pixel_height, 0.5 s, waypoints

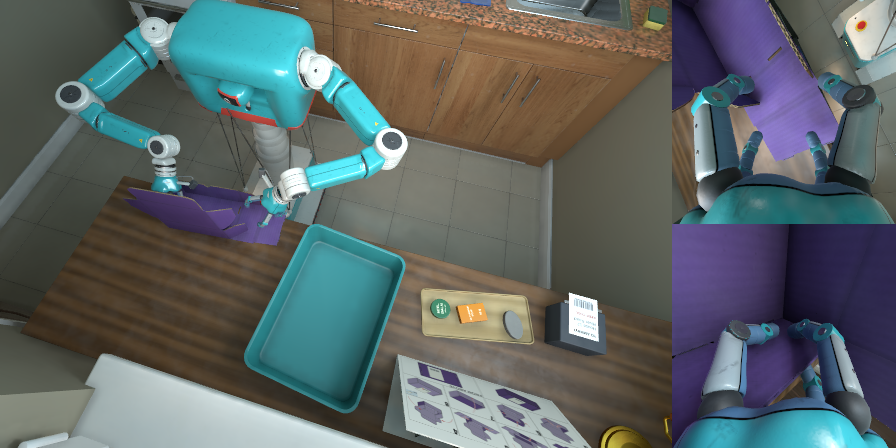R -541 952 471, -11 69 -71, -75 -53 -40, 14, tips 0 -16 121, 14 0 121, 0 11 120, -9 0 120. L -228 928 471, -58 82 4, 7 0 100, 88, tips 0 53 124, 48 0 123, 0 -48 123, -50 0 124. Base. Camera 991, 1 91 41, 100 -1 0

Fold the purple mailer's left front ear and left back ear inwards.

R168213032501500500486t500511494i473504481m499476482r525504480 L263204058500490499491t500493500i498500500m500502500r503500500 B500500500
